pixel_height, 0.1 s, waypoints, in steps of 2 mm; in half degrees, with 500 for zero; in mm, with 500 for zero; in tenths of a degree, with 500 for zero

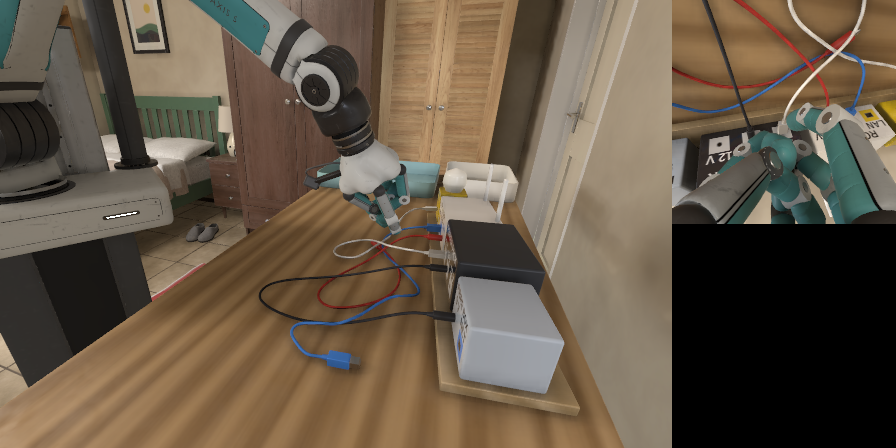R 97 219 518, 43 89 16, 81 -46 35, 24, tips 0 32 88, 17 -6 147, -3 -12 124, 9 -13 107, -17 -6 146. Base. Camera 1162, 0 40 92, 100 -1 0

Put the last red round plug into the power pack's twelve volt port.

R387234466499474503507t500496512i500500500m490494484r504497487l500500500 B500501500
